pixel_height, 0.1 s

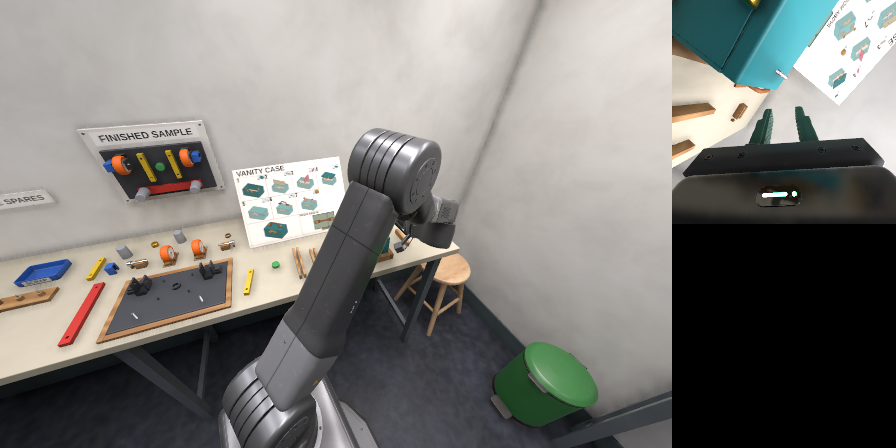R 183 475 664, -44 32 84, -67 -74 -7, 32. Base. Camera 613, 0 61 79, 100 0 0

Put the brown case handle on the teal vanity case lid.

R383210127494482479500 B500500500
